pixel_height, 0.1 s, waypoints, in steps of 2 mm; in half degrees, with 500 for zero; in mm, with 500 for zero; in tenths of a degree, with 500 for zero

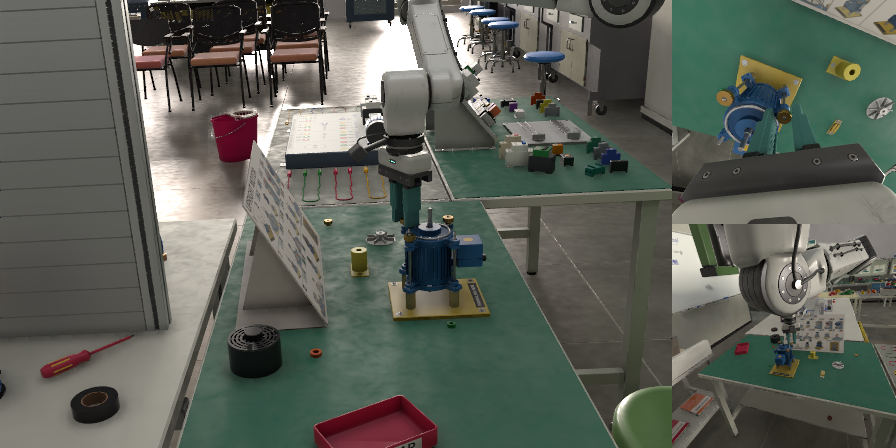R 101 481 1280, 0 100 0, -52 0 85, 25. Base. Camera 1369, -2 36 93, 100 5 0

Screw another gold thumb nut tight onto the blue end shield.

R404216444500466500500 B500500500
